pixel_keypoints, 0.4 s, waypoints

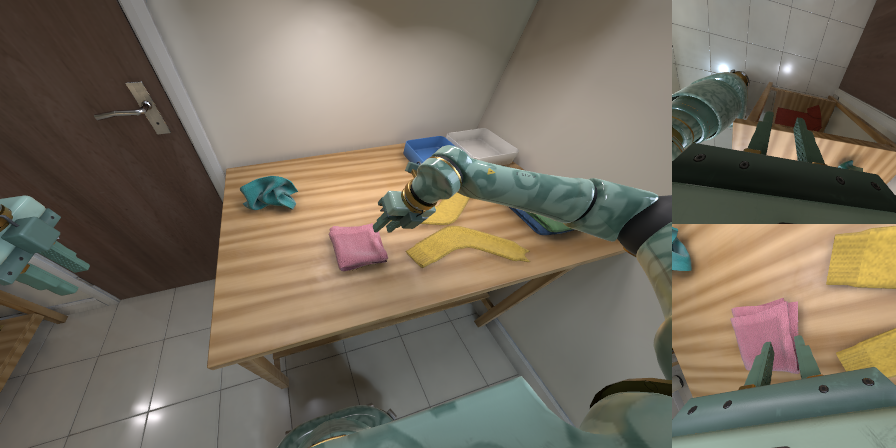R 121 8 566, -34 47 81, 93 3 37, 30. L -418 83 353, 1 65 76, -25 -74 63, 30. Base. Head -14 49. Camera 510, 0 -66 -75

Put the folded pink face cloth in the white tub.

R566465461535502492554499480 L145504500 B500500500
